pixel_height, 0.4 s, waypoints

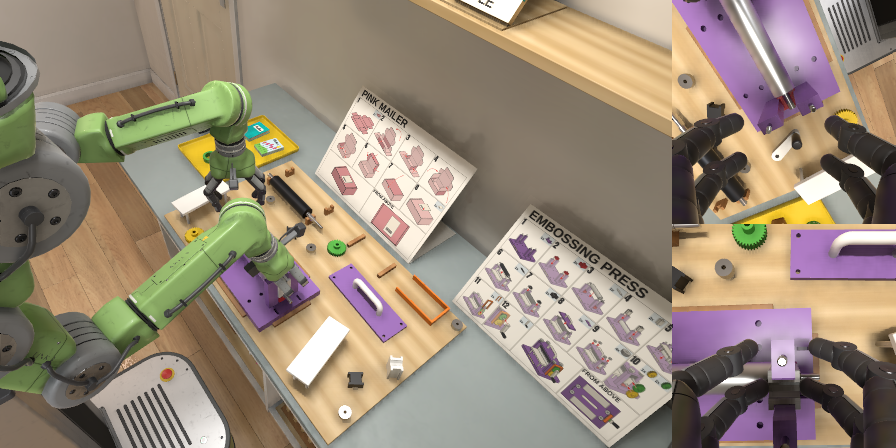R -36 788 546, 29 92 25, 63 1 -78, 40, tips 18 -28 147, 18 28 146, -18 21 144, -18 -21 144. L -162 708 691, 0 100 1, -99 0 -16, 66, tips 19 41 146, 18 -41 146, -18 -40 146, -18 41 146. Base. Camera 895, 7 74 67, 100 -9 0

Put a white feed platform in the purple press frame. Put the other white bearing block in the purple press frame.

R286274111500500500501t500500500i500500500m500508502r500493502 L234192181500518500501t500500500i500500500m500500500r500500500 B500500500
